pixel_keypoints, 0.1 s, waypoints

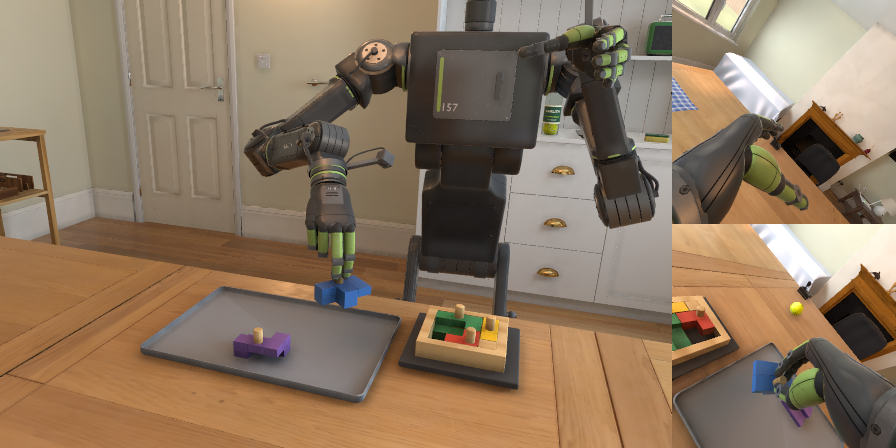R 6 74 864, -1 97 25, 10 25 -96, 7, tips 15 36 124, 23 57 125, 6 59 124, -10 43 56, -22 42 51. L 300 -230 707, -86 30 -42, -49 -25 83, 96, tips 15 12 123, 21 -106 124, 4 -106 125, -13 -107 122, -28 -104 102. Camera 1226, 2 -95 -30

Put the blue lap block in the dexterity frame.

R546462487540568484545574493t500510497i500497499m501497499r500499500l500500500 L780221500688243500762241500
